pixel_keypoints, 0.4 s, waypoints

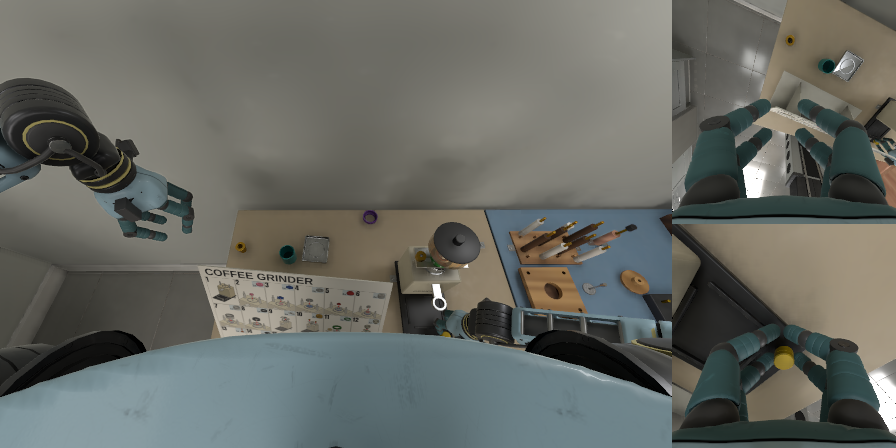R 319 300 693, 0 46 89, 71 62 -33, 2, tips 19 -11 129, 19 7 127, -19 17 130, -19 -18 130. L -299 -1 454, 0 47 88, 94 -30 16, 27, tips 19 22 131, 19 -22 131, -19 -22 131, -19 21 131. Base. Head 0 62. Camera 1525, 0 -47 -88

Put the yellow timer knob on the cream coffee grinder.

R633653509610657506614663509t500516490i500476485m500464477r500536478 L287437500352491501322504499t500500500i500500500m500500500r500500500 E500500
